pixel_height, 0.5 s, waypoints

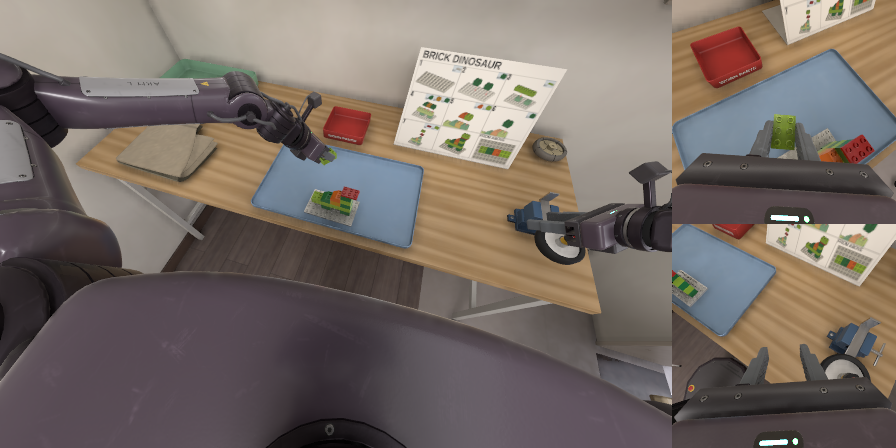R 447 423 230, -20 82 54, 94 0 35, 44. L -28 479 483, 48 79 38, 61 0 -79, 30. Camera 632, 0 89 47, 100 0 0

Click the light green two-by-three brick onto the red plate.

R544220209 L333167160500565499470
